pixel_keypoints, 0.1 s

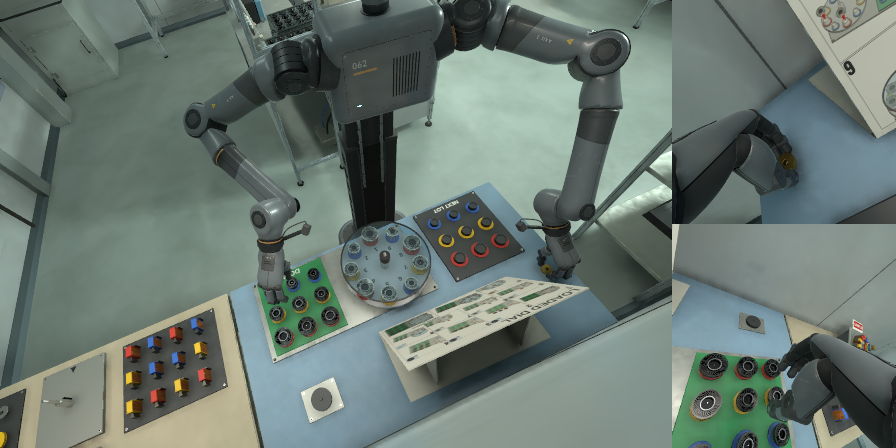R -139 172 880, 14 53 84, -20 84 -50, 44, tips 17 16 124, 26 77 125, 6 77 125, -13 40 66. L 628 133 956, 13 54 83, -41 -74 54, 24, tips 17 -25 124, 25 -65 125, 6 -65 126, -13 -40 67. Base. Camera 932, -14 -54 -83

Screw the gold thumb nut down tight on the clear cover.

R435565500452578498445607502t500499500i500500500m500500500r500500500 L727537501705559497712571505t501495498i500503500m500504498r500500499 B500500500
